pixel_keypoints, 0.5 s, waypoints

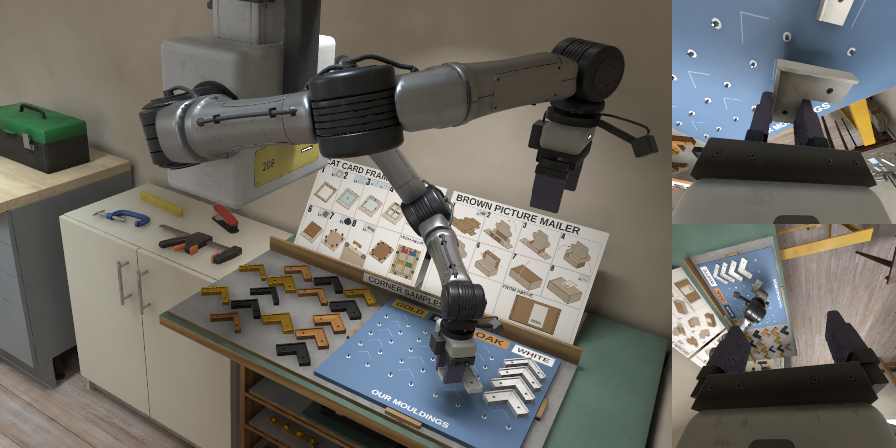R 315 -48 881, -7 90 43, -53 33 -78, 94. L 236 308 1282, -7 90 43, 22 44 -87, 29. Base. Camera 902, 7 -90 -43

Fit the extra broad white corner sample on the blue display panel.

R736327500 L658688467651764478646753459 B500500500
